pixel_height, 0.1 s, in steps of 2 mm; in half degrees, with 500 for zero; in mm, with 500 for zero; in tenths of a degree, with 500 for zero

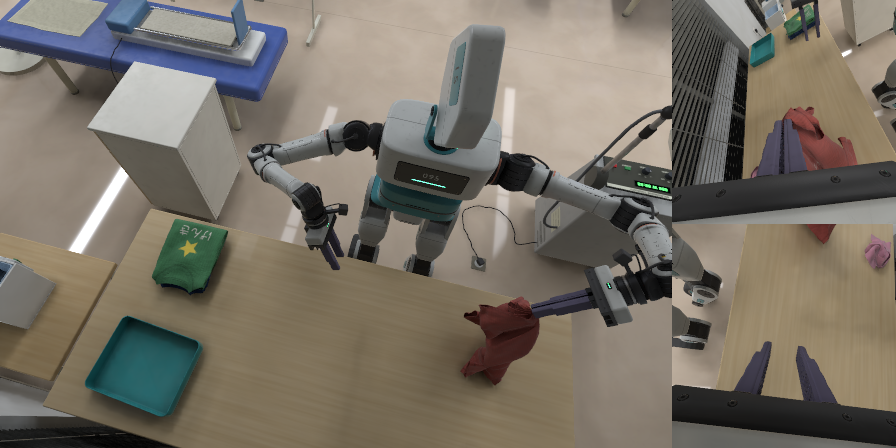R 31 1099 438, 35 88 -34, -26 -26 -93, 40. L 496 884 230, -77 63 -9, 23 41 88, 3. Base. Camera 2100, 2 89 46, 100 -2 0

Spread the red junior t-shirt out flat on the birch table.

R336259500 L540300631500506514498
